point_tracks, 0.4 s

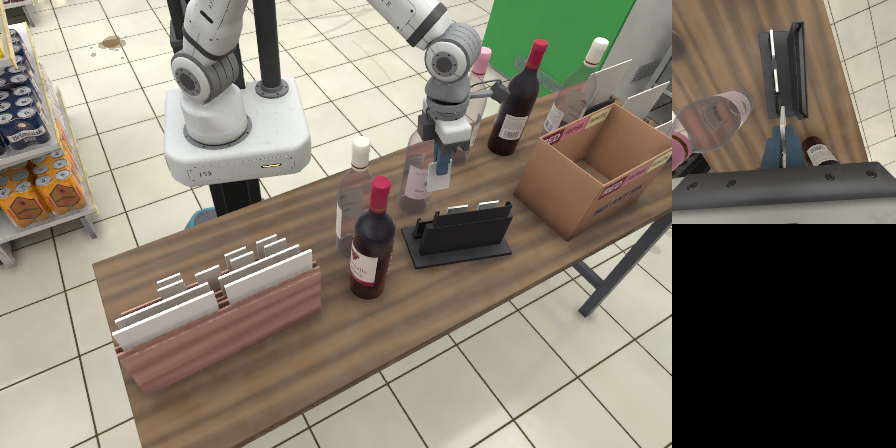R 196 -108 874, 8 68 73, 20 70 -68, 4. Camera 822, 2 -64 -77
0: (445.7, 110.2, 0.787)
1: (437.5, 161.5, 0.882)
2: (441.9, 169.4, 0.866)

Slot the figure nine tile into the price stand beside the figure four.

0: (450.5, 145.6, 0.840)
1: (435.6, 188.1, 0.938)
2: (438.9, 195.3, 0.926)
